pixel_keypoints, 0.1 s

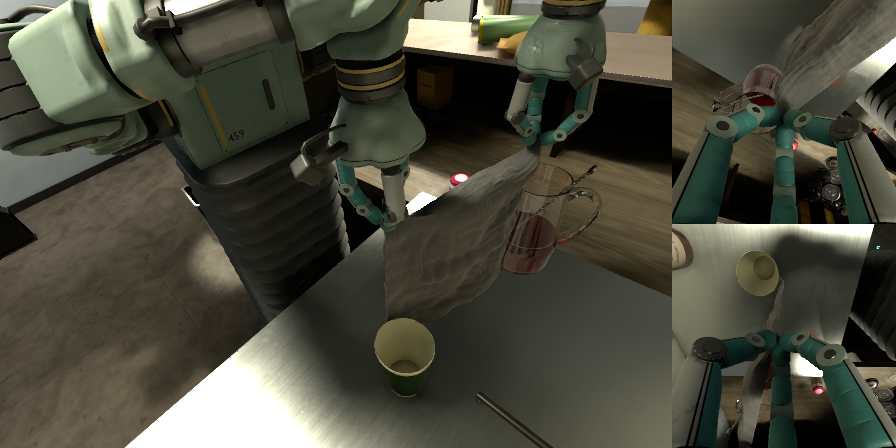R 55 -15 411, 15 72 68, -25 -64 73, 2, tips 0 -17 145, 5 0 147, -4 -1 148. L 279 -126 477, 14 72 68, -94 32 -15, 4, tips 0 9 145, 11 -5 145, -7 -4 146. Camera 1519, -15 -72 -68

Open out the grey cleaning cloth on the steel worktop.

R537346498553506466537464525t500524486i466483468m536483465 L726226501685372497714357504t500476484i469517474m532518471
